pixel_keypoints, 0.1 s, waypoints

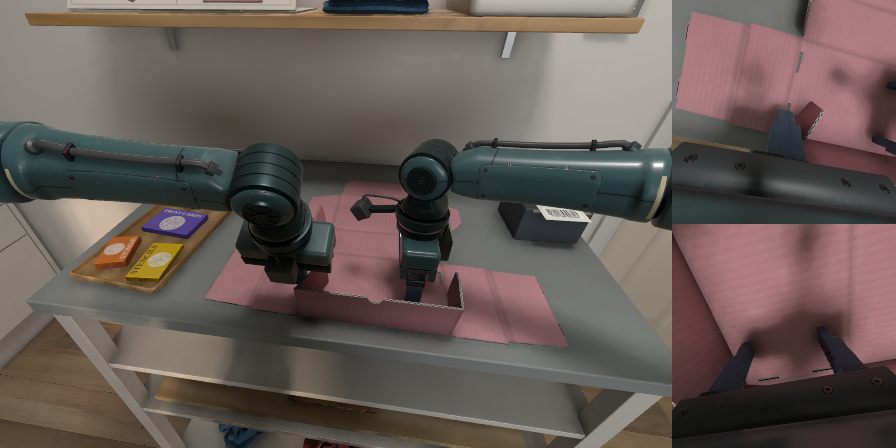R 116 103 508, 1 81 59, 15 -58 80, 80. L -55 76 471, 4 54 84, 99 9 -11, 0. Base. Head 8 36. Camera 1216, 0 -81 -59

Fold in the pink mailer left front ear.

R580516519571638521569572511 L478524472492595466479593466 B500501500 E503502
